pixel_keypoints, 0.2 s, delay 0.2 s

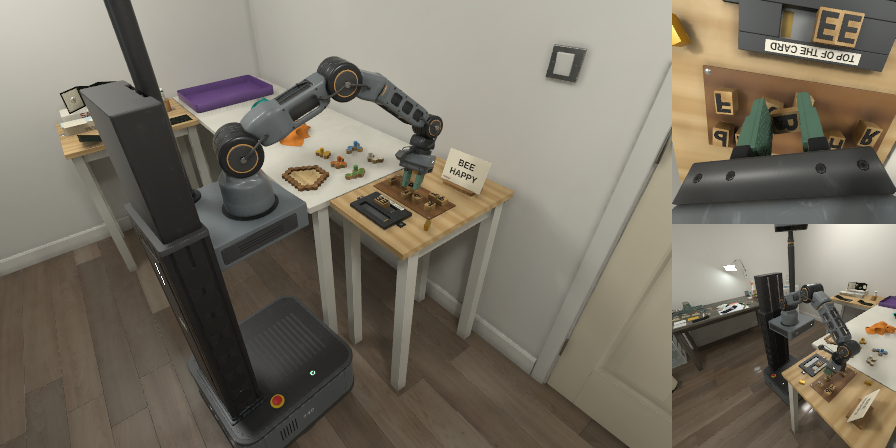R 244 -129 1216, -19 92 35, -81 -34 48, 29. Base. Camera 702, -5 -80 -59

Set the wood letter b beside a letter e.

R561392485567448489560449469 B500500500
